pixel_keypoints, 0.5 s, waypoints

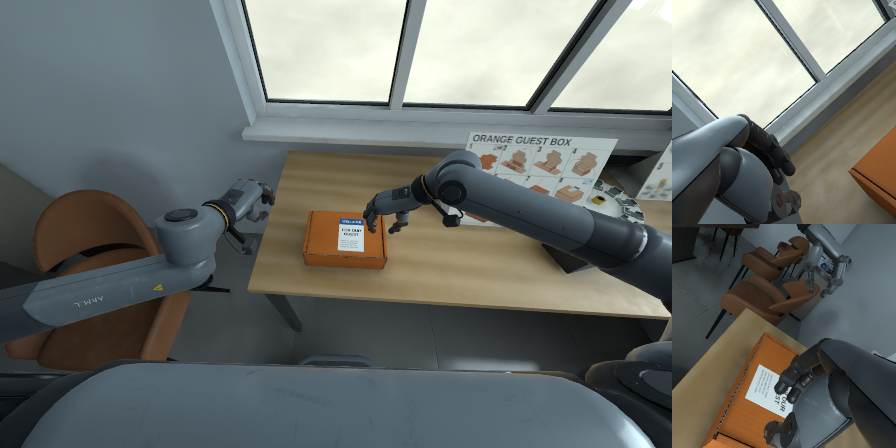R 122 10 583, -3 59 81, -98 -18 9, 30, tips 17 24 123, 26 70 125, 6 70 125, -15 70 121. L -176 -42 561, 11 19 97, -24 96 -16, 16, tips 17 -30 123, 25 -63 125, 6 -63 125, -13 -41 66. Base. Head 1 55. Camera 1434, 0 -58 -82

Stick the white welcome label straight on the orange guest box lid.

R613443441597498453581488460t500500501i500500500m500500500r500500500 L404449500426486499431461501t500500499i500500500r500500500 B500500500
